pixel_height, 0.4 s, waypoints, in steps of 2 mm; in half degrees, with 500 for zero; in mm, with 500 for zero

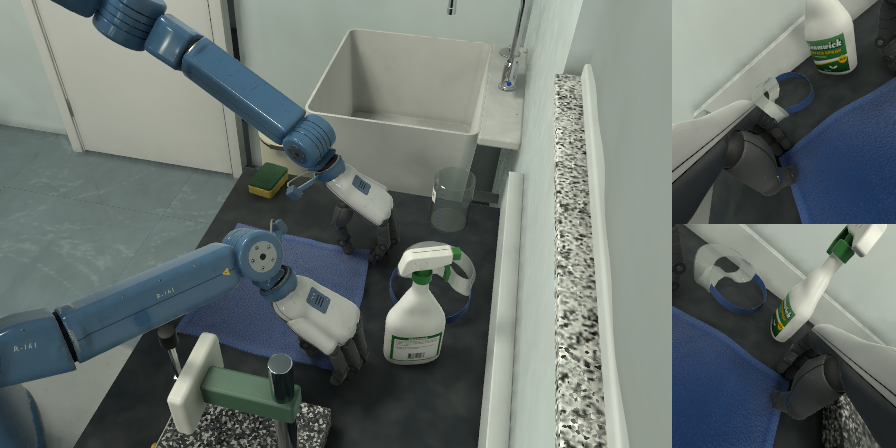R -15 934 677, -2 100 1, 96 2 -27, 35, tips 21 38 177, 29 94 178, 6 93 178, -18 94 173, -39 97 155. L 55 933 944, -2 100 0, -96 -2 28, 33, tips 21 -39 176, 29 -94 178, 6 -94 178, -17 -94 173, -39 -98 155. Camera 1775, 0 67 74, 100 0 0

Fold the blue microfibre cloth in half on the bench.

R324352419500500500488t500505500i500494500m500492500r500492500l500491500 L358249420500500500489t500496500i500507500m500508500r500508500l500508500
